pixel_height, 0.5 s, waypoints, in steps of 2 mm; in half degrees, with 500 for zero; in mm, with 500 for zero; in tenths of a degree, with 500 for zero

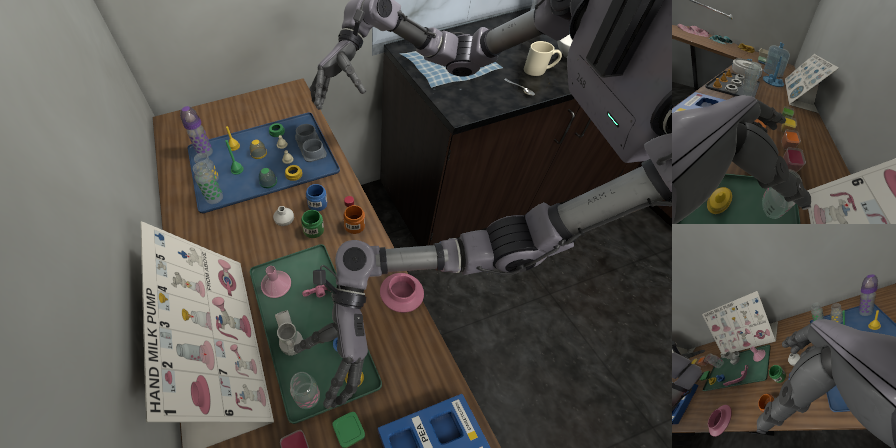R -33 600 869, 20 57 -80, -98 19 -10, 96, tips 15 -12 123, 26 105 124, 5 106 125, -16 106 122, -40 102 103. L -90 745 225, -68 57 -45, -55 0 83, 96, tips 15 12 123, 26 -105 124, 5 -106 125, -16 -106 122, -40 -102 103. Base. Camera 1733, -6 79 61, 100 7 0

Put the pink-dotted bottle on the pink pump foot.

R340114537t500500500i500500500m500500500r500500500 L318381465t500500500i500500500m500500500 B500500500
